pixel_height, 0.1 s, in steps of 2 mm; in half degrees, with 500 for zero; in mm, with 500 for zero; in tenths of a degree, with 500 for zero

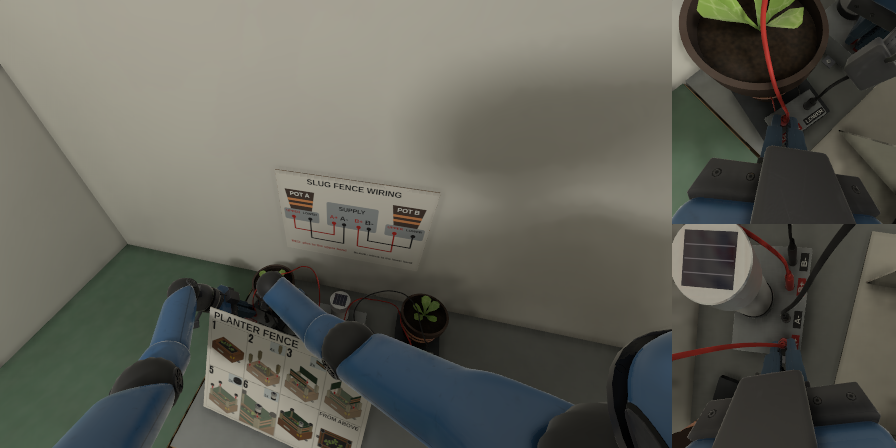R -71 843 450, 42 91 3, 4 1 -100, 10. L -270 839 487, 56 80 22, 35 1 -94, 10. Base. Camera 1758, 0 69 72, 100 0 0

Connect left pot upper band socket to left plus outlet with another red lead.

R312324452498500500490 L250313451498500502490 B500500500
